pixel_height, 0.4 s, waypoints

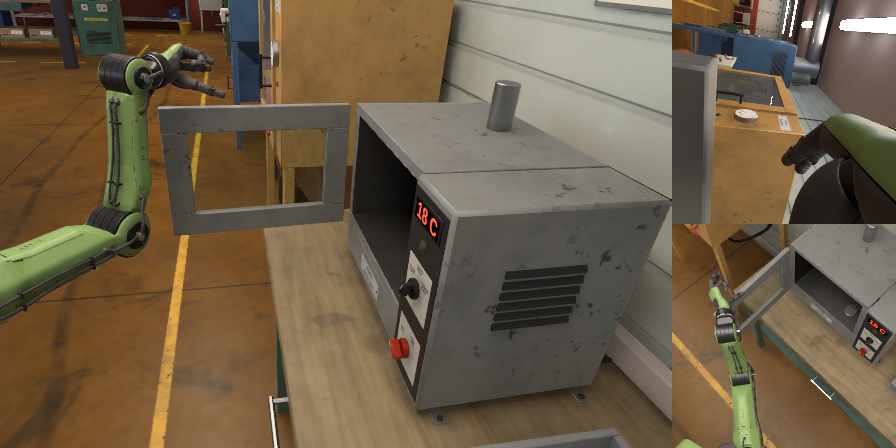R -255 224 1035, 79 32 51, -40 -35 84, 96, tips 15 -11 124, 23 103 125, 6 104 125, -10 40 66. Camera 684, 3 48 88, 100 -5 0

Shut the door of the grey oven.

R175077450513480499500t500499500i500502500m500500500r500500500
